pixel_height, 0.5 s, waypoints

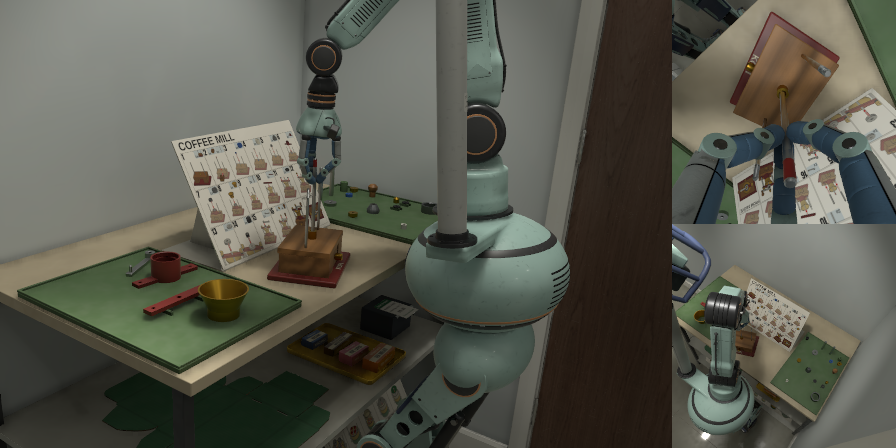R -25 352 1366, -3 100 -1, -98 -2 19, 3, tips 0 -8 145, 10 5 146, -7 4 146. Base. Camera 563, 2 32 95, 100 -6 0

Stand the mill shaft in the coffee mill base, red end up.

R314180203500500500497t501508495i487493492m512496493 B500500500
